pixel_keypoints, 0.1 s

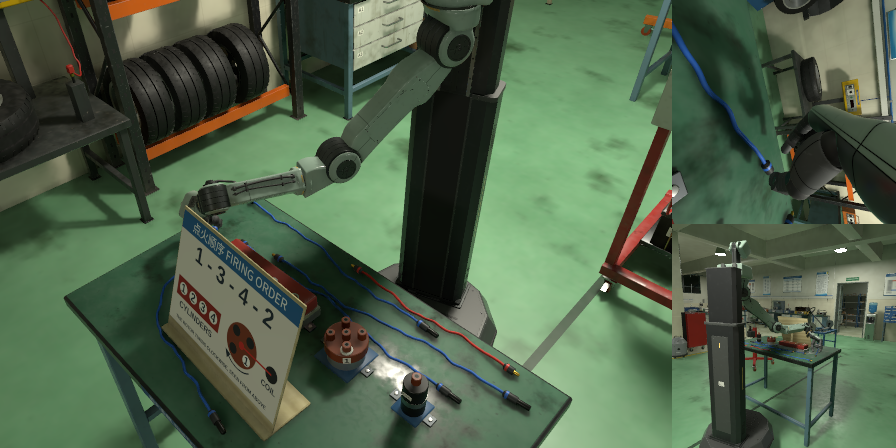R -370 -8 1683, 23 28 93, -93 -23 30, 21, tips 19 28 148, 20 85 150, 8 52 89, -13 48 79. Base. Camera 1920, -1 -77 -64

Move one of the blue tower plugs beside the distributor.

R357481513380501513371497511t500505499i501495499m500500499r500500499 B500500500
